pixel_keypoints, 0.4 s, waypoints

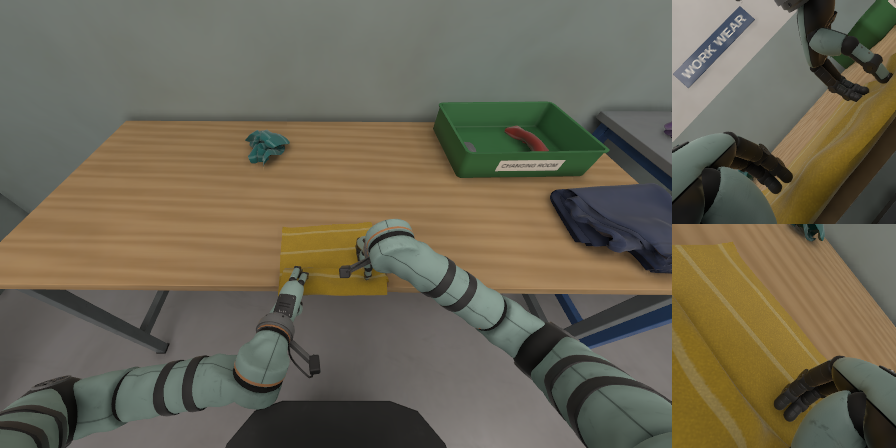R 66 99 596, 2 72 69, -14 -68 72, 40, tips 13 13 105, 18 66 105, 4 66 106. L -76 147 560, 7 12 99, -13 99 -11, 48, tips 12 -9 105, 18 -69 105, 3 -70 105. Base. Head 0 42. Camera 544, 0 -63 -77

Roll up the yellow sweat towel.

R530507500530579496524544504t500500500i500500500 L452591535464606527468557528t500500500i500500500m500500500 B500500500 E500500
